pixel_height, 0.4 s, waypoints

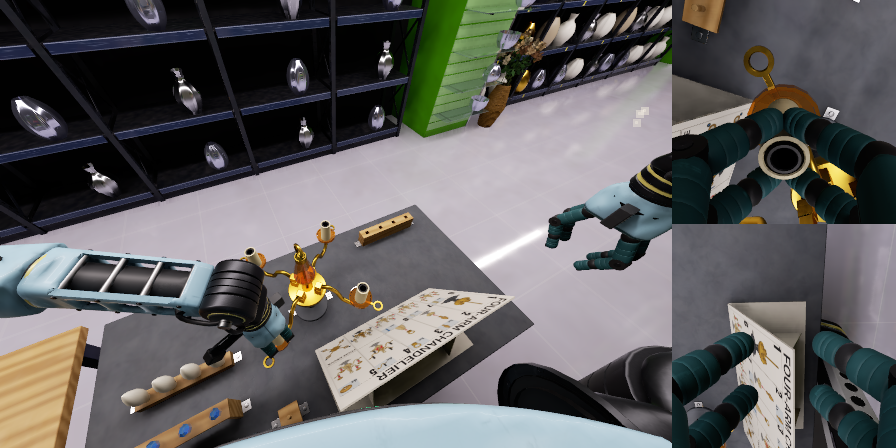R 422 337 224, 0 100 0, 44 0 -90, 33, tips 18 -25 131, 19 24 131, -19 24 131, -19 -24 131. L -132 507 129, 1 100 3, -72 -2 70, 0, tips 19 6 130, 19 -7 130, -19 -8 130, -19 8 130. Base. Head -10 50. Camera 737, 0 77 64, 100 0 0

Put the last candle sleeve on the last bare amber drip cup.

R574248400500500500501t500500500i500501500m500500500r500500500 L272332230500500500536t499521501i500481501m500482501r500519501 B500500500
